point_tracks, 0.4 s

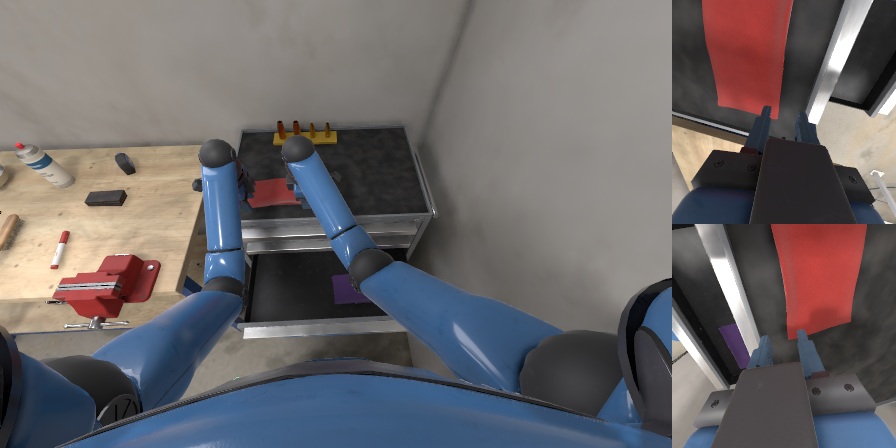R -90 -78 809, -1 40 92, -6 -92 40, 38. L -271 -67 801, -1 40 92, 7 92 -39, 36. Base. Camera 1657, 0 -54 -84
0: (301.9, 175.9, 0.699)
1: (306.1, 206.0, 0.798)
2: (305.8, 189.7, 0.820)
10: (232.9, 179.8, 0.691)
11: (246.1, 209.4, 0.790)
12: (247.3, 193.2, 0.812)
base: (0.000, 0.000, 0.000)

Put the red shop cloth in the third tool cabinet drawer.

0: (302.8, 177.0, 0.735)
1: (307.1, 208.2, 0.826)
2: (306.8, 193.2, 0.854)
10: (235.4, 180.9, 0.727)
11: (247.0, 211.5, 0.819)
12: (248.6, 196.6, 0.846)
